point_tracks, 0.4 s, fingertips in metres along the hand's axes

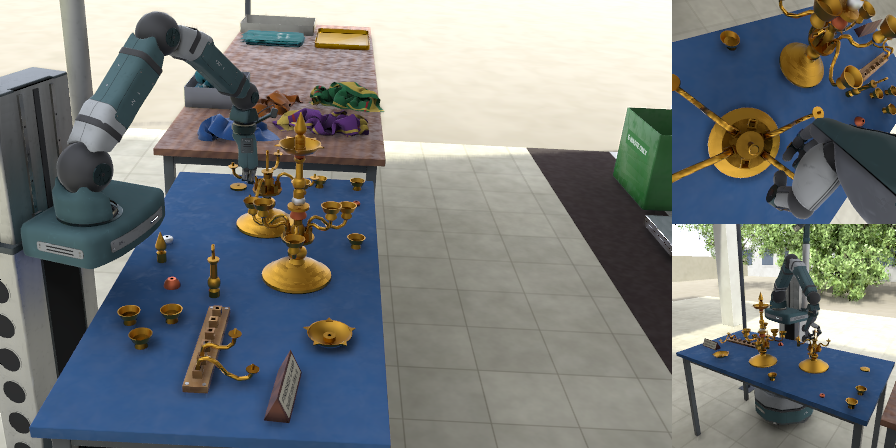R -248 -140 2093, -16 49 86, 11 87 -48, 8, tips 17 31 106, 18 64 108, 7 44 74. Base. Camera 931, 4 -91 -42
0: (249.7, 148.6, 1.990)
1: (246.6, 168.9, 2.100)
2: (247.2, 177.3, 2.086)
3 thumb: (0.017, 0.031, 0.106)
4 index: (0.018, 0.064, 0.108)
5 middle: (0.007, 0.044, 0.074)
base: (0.000, 0.000, 0.000)

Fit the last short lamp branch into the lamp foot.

0: (243.2, 136.8, 1.932)
1: (239.4, 158.4, 2.041)
2: (240.1, 167.1, 2.027)
3 thumb: (0.017, 0.030, 0.106)
4 index: (0.017, 0.064, 0.108)
